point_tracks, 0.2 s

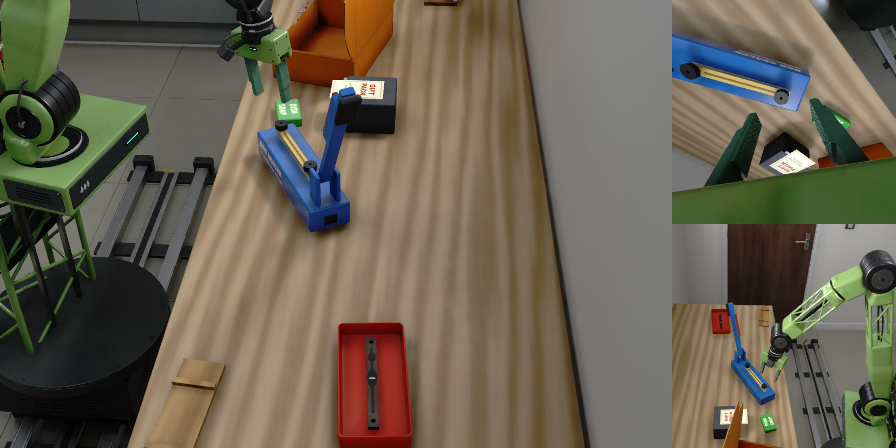R -128 -259 1825, 14 79 59, -78 -28 56, 65. Base. Camera 1088, -2 -78 -62
0: (259.7, 39.2, 1.754)
1: (287.1, 98.0, 1.802)
2: (255.8, 89.7, 1.849)
base: (0.000, 0.000, 0.000)

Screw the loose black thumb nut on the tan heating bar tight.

0: (242.6, 23.3, 1.742)
1: (279.1, 80.2, 1.779)
2: (246.3, 76.6, 1.837)
